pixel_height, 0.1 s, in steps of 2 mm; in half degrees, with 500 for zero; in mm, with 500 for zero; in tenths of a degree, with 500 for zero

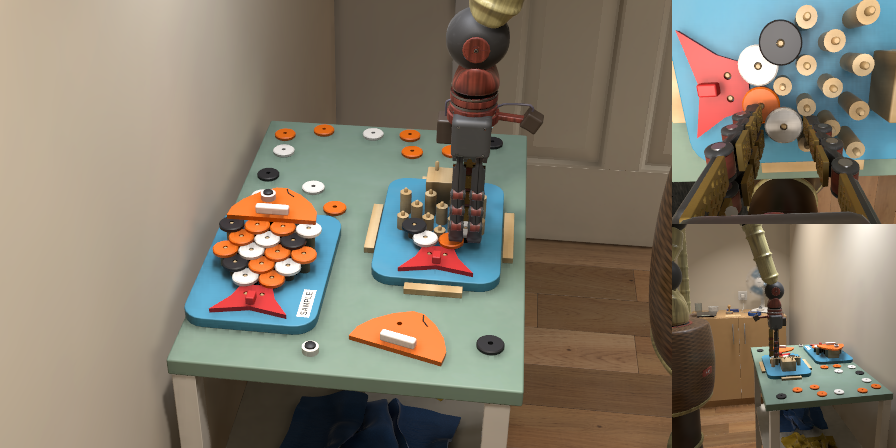R 173 837 1294, 0 100 0, 15 0 99, 40. Base. Camera 1669, -1 55 84, 100 2 0

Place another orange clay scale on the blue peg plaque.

R466216417500500500501 B500500500
